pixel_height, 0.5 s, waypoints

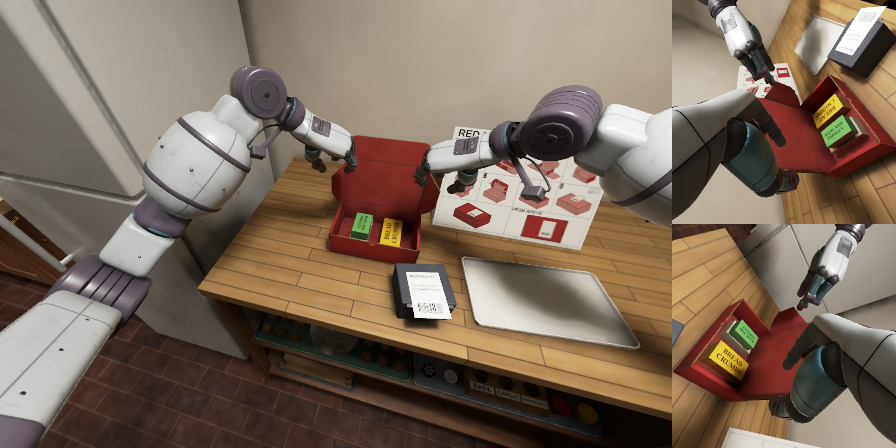R 239 360 499, 13 88 47, -94 -5 34, 29, tips 21 24 153, 22 92 155, 8 55 93. L -3 353 562, 10 87 48, -99 4 13, 26, tips 22 -26 154, 22 -90 155, 9 -54 93. Base. Head -2 44. Camera 592, 0 70 71, 100 0 0

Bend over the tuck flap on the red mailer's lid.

R447194212483532524498t500501500i500499500m500500499 L344157269482465486491t500497500i501504500m499500501 B500500500
